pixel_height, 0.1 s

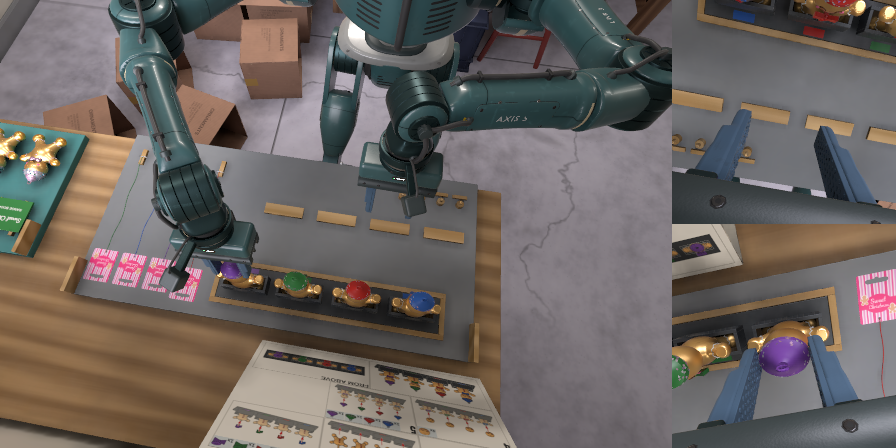R -173 596 145, -1 98 -20, -99 2 13, 40. L 91 546 236, -2 99 -17, -98 2 19, 54. Base. Camera 746, 0 94 35, 100 -1 0

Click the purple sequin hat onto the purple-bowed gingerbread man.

R231268145500500500490 L388206200500500500500
